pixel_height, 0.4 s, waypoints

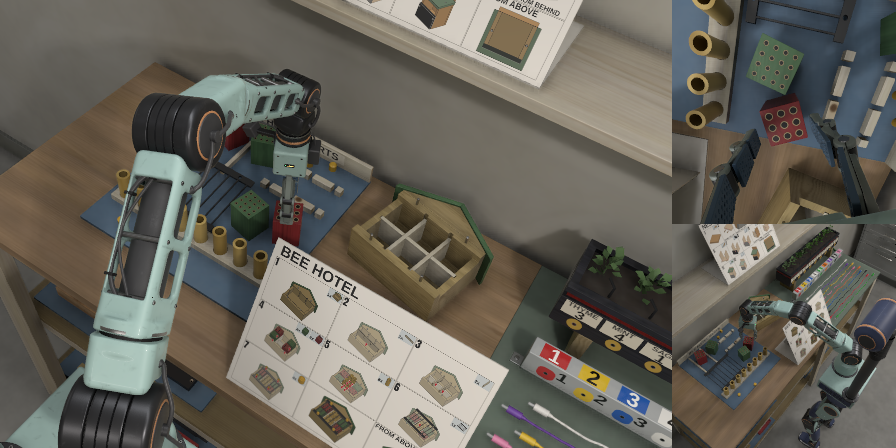R 10 1081 923, 0 100 0, 8 0 100, 68. Base. Camera 1201, 7 78 63, 100 -9 0

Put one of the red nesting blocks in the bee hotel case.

R288208094499499502500 B500500500
